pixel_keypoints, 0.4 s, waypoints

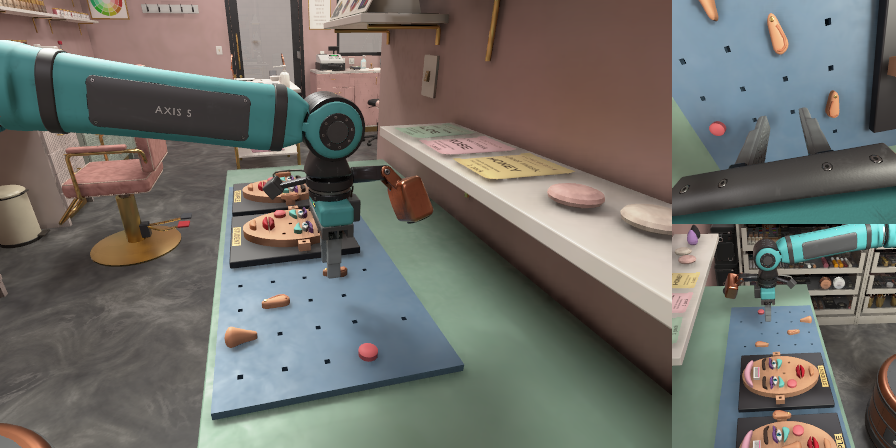R -9 64 620, 0 90 44, -22 -43 88, 38. Camera 418, -1 -90 -43

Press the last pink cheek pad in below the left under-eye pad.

R534541320536673328525632343
